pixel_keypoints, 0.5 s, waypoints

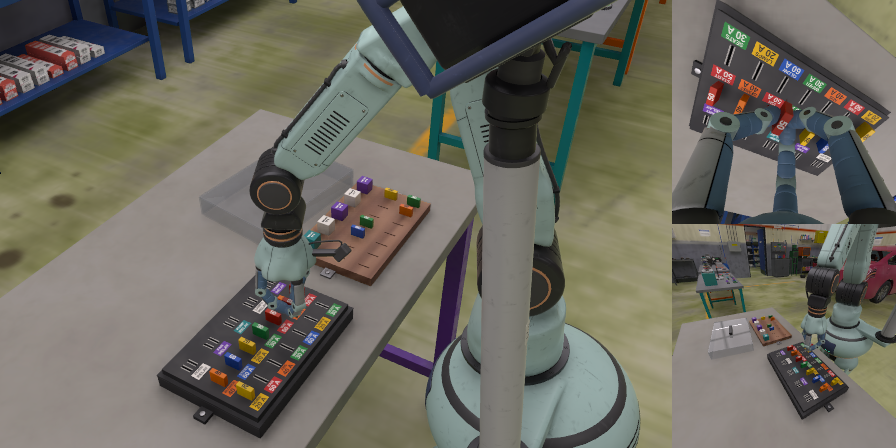R -78 135 1118, 2 78 62, -51 54 -67, 3, tips 0 -12 145, 5 7 143, -5 7 143. Base. Camera 904, 0 -79 -62

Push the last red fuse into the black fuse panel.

R415612440434673457410715429t500536471i465477459m534477460 B500500500
